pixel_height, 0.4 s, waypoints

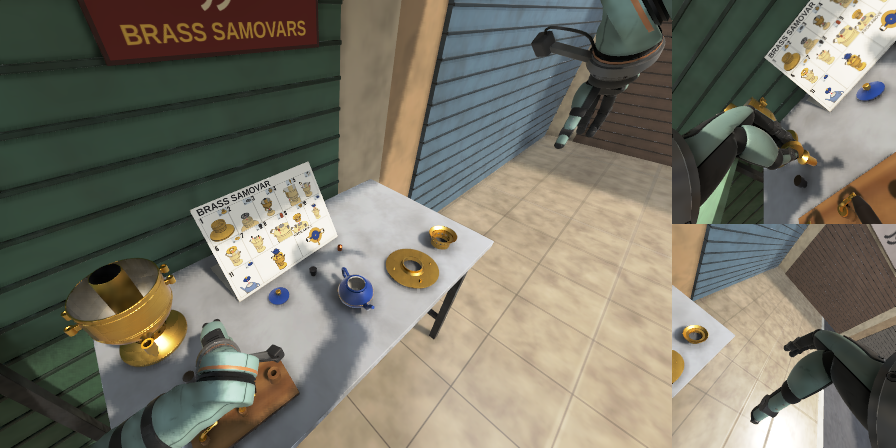R 388 159 431, 0 100 1, 81 -1 59, 81, tips 13 -10 103, 18 89 104, 3 90 105. L -225 535 270, -18 96 23, 61 29 -74, 0, tips 13 -32 104, 19 -43 105, 6 -44 105. Base. Camera 693, 1 63 78, 100 -1 0

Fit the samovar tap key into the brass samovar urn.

R573134534500500500500 L146328205501492500500t501493497i499504498m500503498 B500500500
